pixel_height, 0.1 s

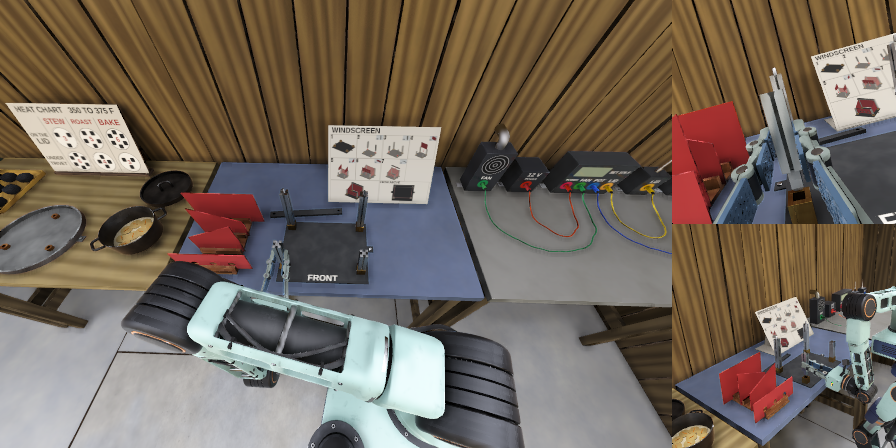R -163 621 329, 3 -14 99, 100 0 -3, 23. Head 11 54. Camera 726, 0 81 59, 100 0 0

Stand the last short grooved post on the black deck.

R279258099501500500478
